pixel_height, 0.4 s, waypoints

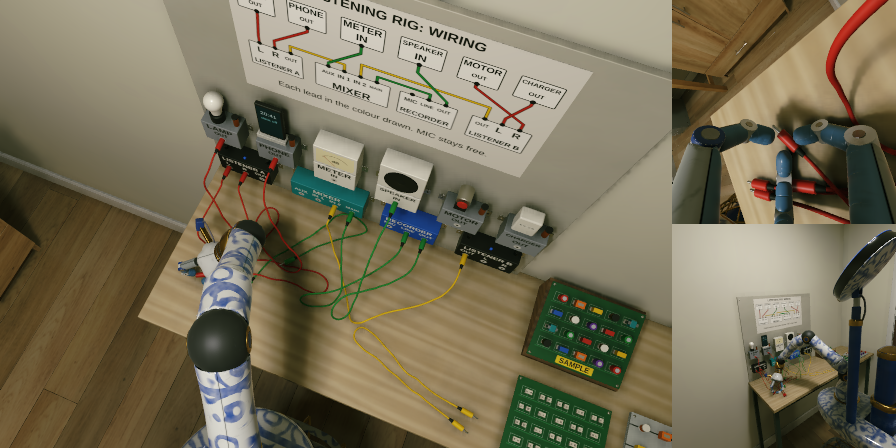R -306 1271 387, -56 83 -6, 82 56 9, 24, tips 0 -20 132, 17 10 132, -17 10 132. Base. Camera 1282, 1 93 38, 100 -1 0

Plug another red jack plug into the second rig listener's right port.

R199274005500499500476t500512494i485491492m515491492 B500500500
